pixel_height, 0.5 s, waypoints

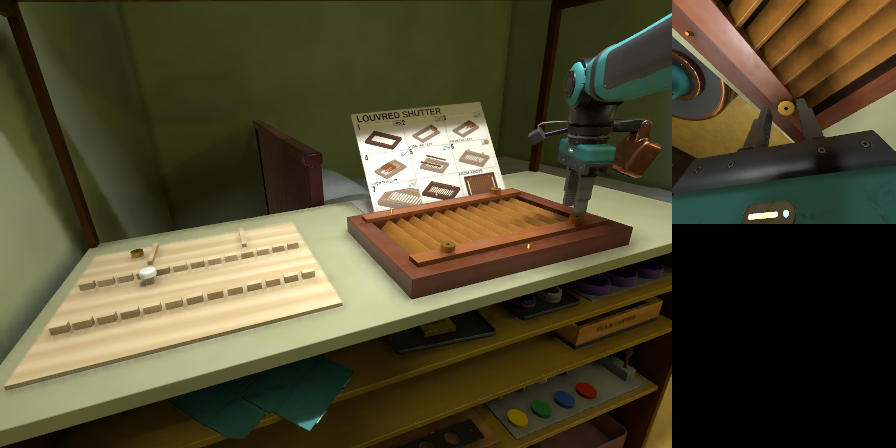R 460 253 670, 0 100 0, 15 0 99, 35. Base. Camera 346, -2 37 93, 100 7 0

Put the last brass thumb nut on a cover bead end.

R470206095499428500500 B500500500
